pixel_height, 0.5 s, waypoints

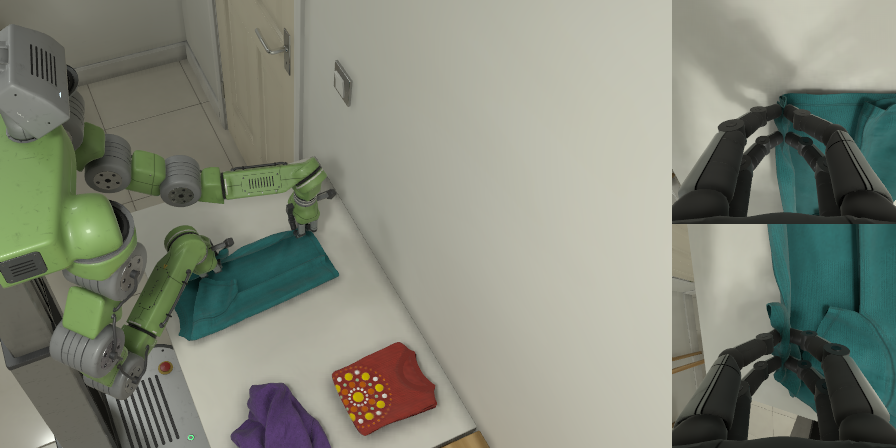R -254 1576 1076, 8 88 46, 39 40 -83, 0, tips 19 -7 147, 18 9 147, -18 6 148, -18 -10 147. L -21 1617 1223, -6 99 12, 42 13 -90, 0, tips 18 6 147, 18 -10 148, -18 -7 148, -18 8 148. Base. Camera 1658, 4 79 61, 100 -5 0

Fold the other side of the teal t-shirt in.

R214272063497500498500t500531479i500457468m500457467r500542469 L302230035500500500500t500469478i500545467m500545465r500457468 B500500500
